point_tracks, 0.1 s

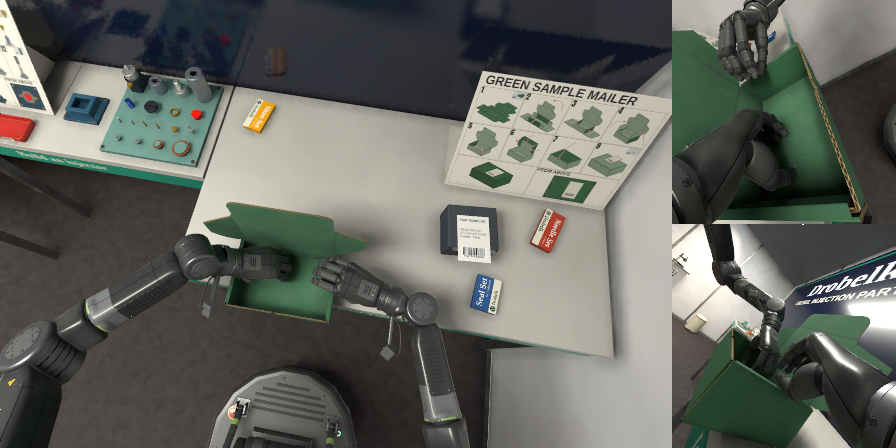R -32 129 833, -71 -12 69, -60 -41 -69, 6, tips 15 43 121, 21 64 126, 4 64 125, -13 65 121, -28 67 109. L -165 132 905, 1 32 95, -100 9 -2, 50, tips 11 -15 124, 22 -81 126, 4 -80 126, -13 -81 122, -27 -83 109. Base. Camera 1715, 0 -34 -94
0: (361.4, 293.6, 0.750)
1: (324.4, 281.9, 0.842)
2: (317.3, 278.4, 0.824)
3: (0.015, 0.043, 0.121)
4: (0.021, 0.064, 0.126)
5: (0.004, 0.064, 0.125)
6: (-0.013, 0.065, 0.121)
7: (-0.028, 0.067, 0.109)
10: (257.4, 266.5, 0.792)
11: (253.4, 278.1, 0.905)
12: (282.0, 275.5, 0.906)
13: (0.011, -0.015, 0.124)
14: (0.022, -0.081, 0.126)
15: (0.004, -0.080, 0.126)
16: (-0.013, -0.081, 0.122)
17: (-0.027, -0.083, 0.109)
base: (0.000, 0.000, 0.000)

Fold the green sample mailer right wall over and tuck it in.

0: (359.6, 294.3, 0.765)
1: (327.8, 285.3, 0.868)
2: (311.4, 277.1, 0.827)
3: (0.014, 0.007, 0.125)
6: (-0.013, 0.064, 0.121)
10: (258.3, 268.6, 0.806)
11: (252.9, 280.3, 0.918)
12: (280.5, 278.0, 0.921)
13: (0.016, -0.015, 0.125)
15: (0.004, -0.077, 0.126)
